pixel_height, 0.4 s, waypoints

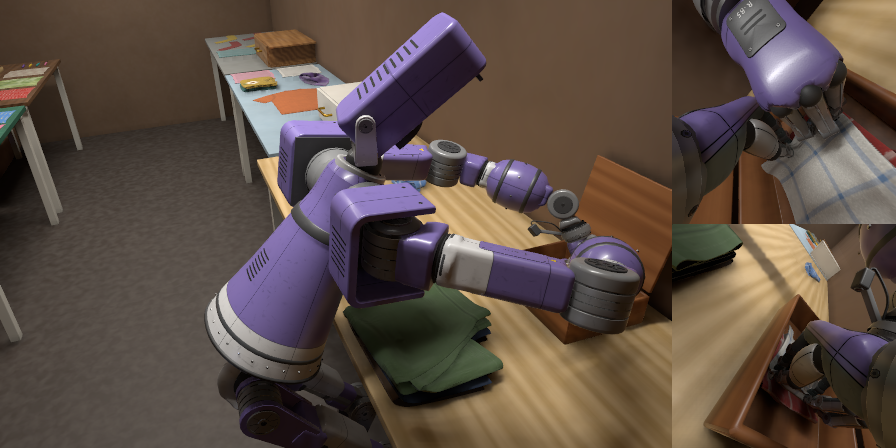R 477 777 974, 21 97 7, -30 -1 95, 0, tips 14 38 125, 22 50 126, 5 51 126, -13 48 121. L 554 777 996, 21 97 8, -30 -1 95, 0, tips 16 -40 126, 22 -54 126, 4 -49 126, -12 -47 121. Base. Camera 820, -3 49 87, 100 5 0

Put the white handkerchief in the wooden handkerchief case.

R560302040499500499500t504533484i497483491m500492495r500500500 L589294040499500499501t503466483i498520491m500510494r499499500 B500500500
